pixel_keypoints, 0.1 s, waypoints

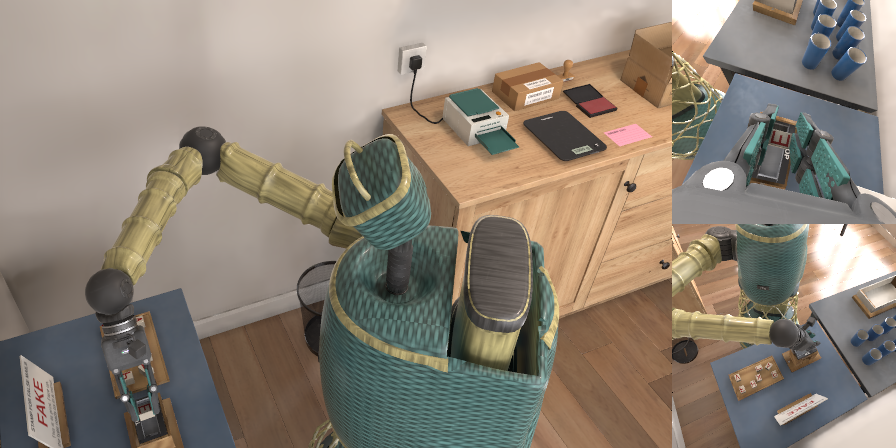R -372 349 1326, 24 96 14, -92 27 -28, 27. Camera 1324, 1 -72 -69

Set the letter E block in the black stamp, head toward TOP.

R295699500317782497307788503
